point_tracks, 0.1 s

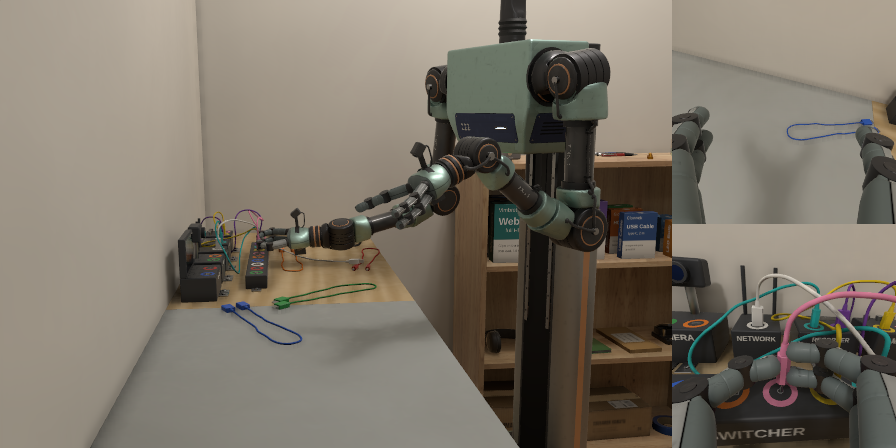R -218 49 1847, -100 9 2, 0 -28 96, 3, tips 0 -11 129, 12 10 130, -12 9 131. L 84 -23 1251, -82 48 -30, -42 -15 90, 126, tips 0 75 145, 12 -74 147, -12 -74 147. Base. Camera 1228, -1 -99 -17
0: (299.0, 237.0, 1.844)
1: (254.9, 242.2, 1.836)
2: (255.8, 239.6, 1.858)
3: (0.000, -0.011, 0.129)
4: (0.012, 0.010, 0.130)
5: (-0.012, 0.009, 0.131)
10: (430.6, 180.7, 1.287)
11: (362.3, 205.6, 1.317)
12: (400.0, 216.4, 1.186)
13: (0.000, 0.075, 0.145)
14: (0.012, -0.074, 0.147)
15: (-0.012, -0.074, 0.147)
base: (0.000, 0.000, 0.000)

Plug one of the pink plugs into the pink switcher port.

0: (298.5, 238.3, 1.845)
1: (254.5, 243.3, 1.838)
2: (255.3, 241.1, 1.857)
3: (0.000, 0.008, 0.114)
4: (0.012, -0.007, 0.120)
5: (-0.012, -0.009, 0.119)
10: (430.4, 180.9, 1.287)
11: (362.0, 205.7, 1.317)
12: (399.7, 216.5, 1.186)
